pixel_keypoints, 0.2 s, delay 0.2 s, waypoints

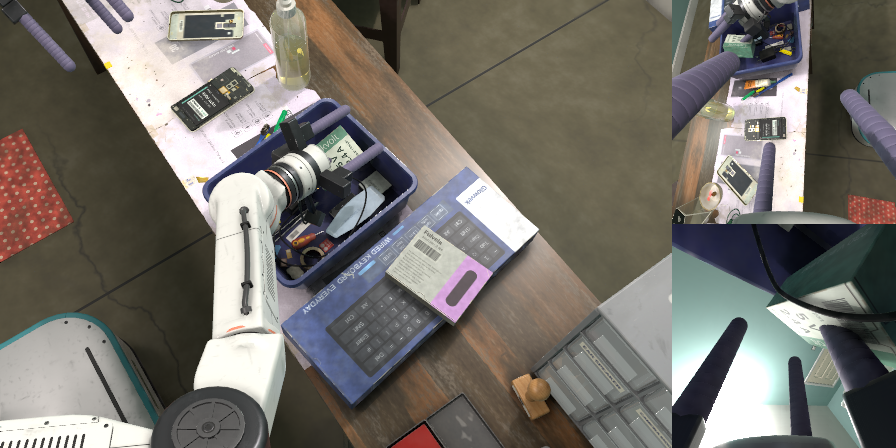R 29 -139 1068, 64 -49 60, -42 43 80, 76. L -338 -275 964, 60 71 37, -68 70 -23, 116. Camera 1014, -1 -43 -90

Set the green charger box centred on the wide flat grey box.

R453416485516335473493369474 L205126500233263500303175500
